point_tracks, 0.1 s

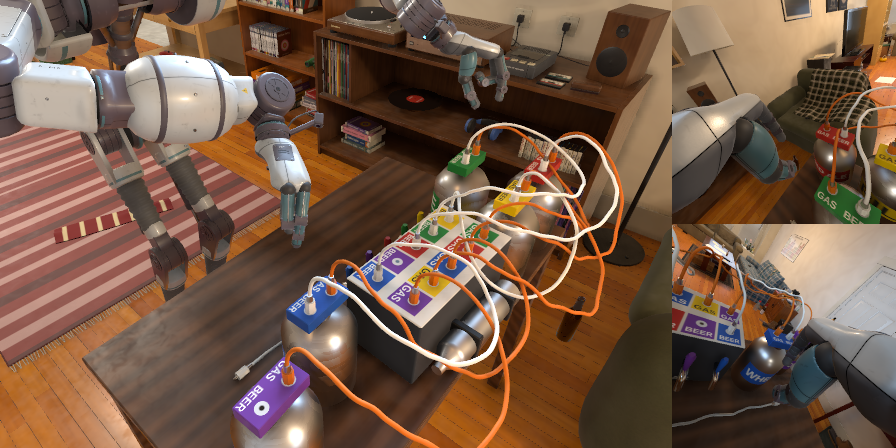R -79 13 839, -1 93 36, 27 35 -90, 24, tips 21 27 153, 22 89 155, 9 55 93. L 363 -306 1090, 26 90 36, -95 31 -9, 24, tips 22 -28 153, 22 -89 155, 9 -54 93. Base. Camera 781, -1 -78 -63
0: (290.7, 166.7, 0.796)
1: (290.0, 225.7, 0.859)
2: (294.4, 234.5, 0.819)
3: (0.021, 0.027, 0.153)
4: (0.022, 0.089, 0.155)
5: (0.009, 0.055, 0.093)
10: (478.4, 44.4, 1.047)
11: (477.4, 98.6, 1.088)
12: (494.0, 93.5, 1.092)
13: (0.022, -0.028, 0.153)
14: (0.022, -0.089, 0.155)
15: (0.009, -0.054, 0.093)
base: (0.000, 0.000, 0.000)

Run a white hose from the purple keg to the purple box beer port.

0: (283.1, 176.6, 0.800)
1: (273.6, 235.5, 0.856)
2: (279.7, 244.3, 0.817)
10: (474.4, 54.5, 1.076)
11: (470.2, 106.8, 1.124)
12: (487.6, 102.9, 1.122)
13: (0.021, -0.027, 0.153)
15: (0.009, -0.055, 0.094)
